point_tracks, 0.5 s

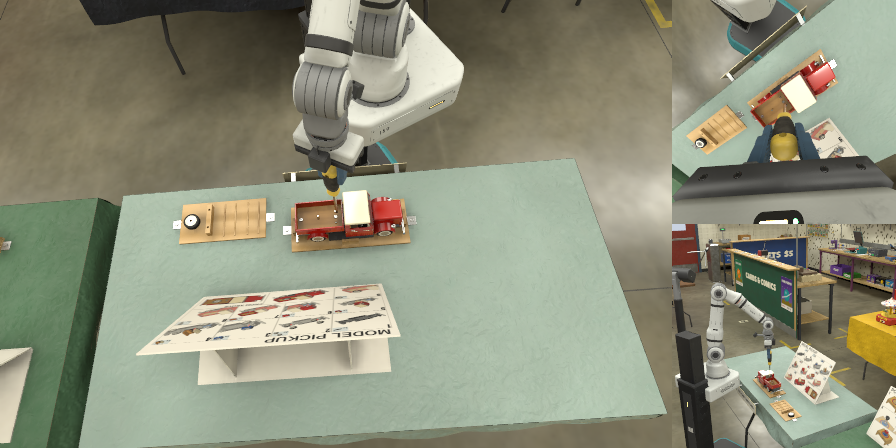R -8 -96 740, 5 40 92, 90 39 -22, 31. Base. Camera 892, -6 -40 -92
0: (326.8, 134.7, 0.631)
1: (319.3, 168.1, 0.746)
2: (343.1, 177.7, 0.735)
base: (0.000, 0.000, 0.000)

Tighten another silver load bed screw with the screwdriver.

0: (327.1, 134.4, 0.632)
1: (322.8, 179.3, 0.736)
2: (339.4, 166.7, 0.746)
